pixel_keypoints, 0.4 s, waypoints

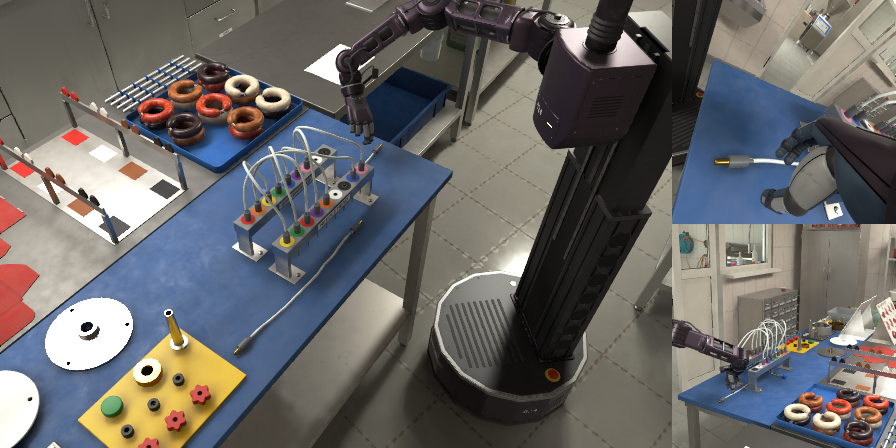R 77 -246 1621, 2 68 73, 32 69 -65, 36, tips 13 15 105, 20 64 105, 6 64 105, -8 34 56, -18 33 50. Base. Camera 1077, 0 -68 -73

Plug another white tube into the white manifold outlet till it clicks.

R529318499527360501535381498t500500500i500500500m500500500r500500500l501500500
